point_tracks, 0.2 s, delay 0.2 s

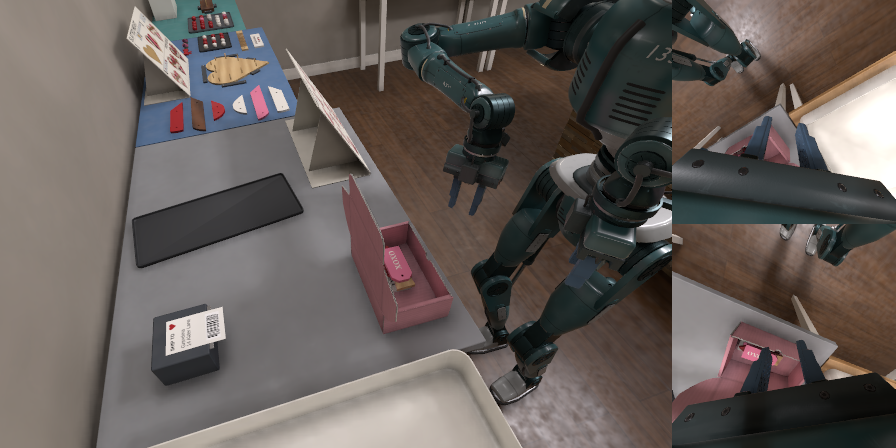R 275 -41 829, -5 79 61, 82 38 -42, 35. L 358 66 568, 4 69 72, -49 65 -59, 34. Base. Camera 756, -5 -70 -71
0: (477.5, 154.2, 0.755)
1: (449.9, 199.6, 0.840)
2: (474.6, 208.8, 0.817)
10: (615.6, 209.6, 0.481)
11: (574.1, 281.0, 0.552)
12: (578.4, 254.9, 0.584)
base: (0.000, 0.000, 0.000)

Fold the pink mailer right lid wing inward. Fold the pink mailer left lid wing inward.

0: (477.3, 154.2, 0.755)
1: (449.8, 199.6, 0.840)
2: (474.4, 208.8, 0.817)
10: (615.3, 209.6, 0.481)
11: (573.8, 280.9, 0.552)
12: (578.2, 254.8, 0.584)
base: (-0.001, 0.016, -0.032)
